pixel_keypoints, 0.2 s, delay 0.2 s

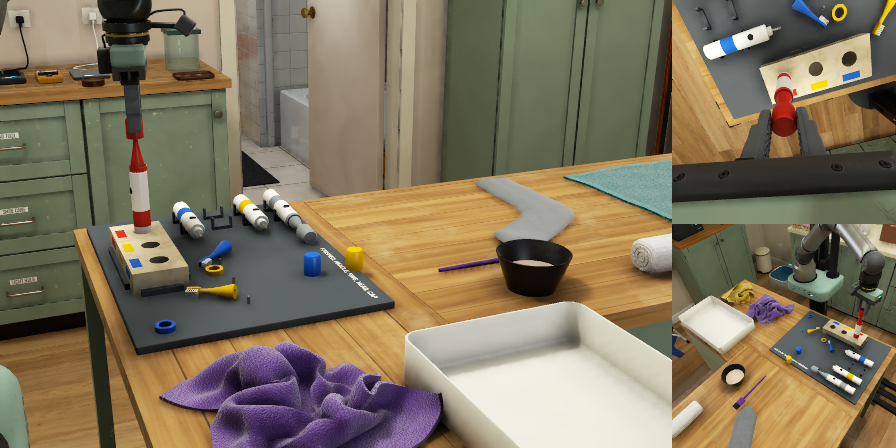R -307 -155 1317, 0 94 34, 18 33 -93, 25. Base. Camera 524, 0 -94 -34

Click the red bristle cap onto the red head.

R293224499300337504299350494 B500500500
